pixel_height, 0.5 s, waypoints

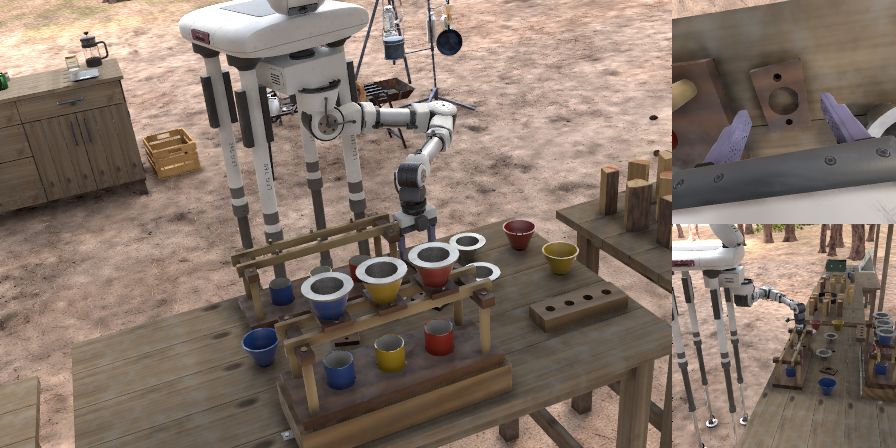R 108 967 1727, 1 100 -1, 90 0 44, 80. Base. Camera 1010, -5 45 89, 99 12 0

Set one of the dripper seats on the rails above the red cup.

R417257017500500500468 B500500500
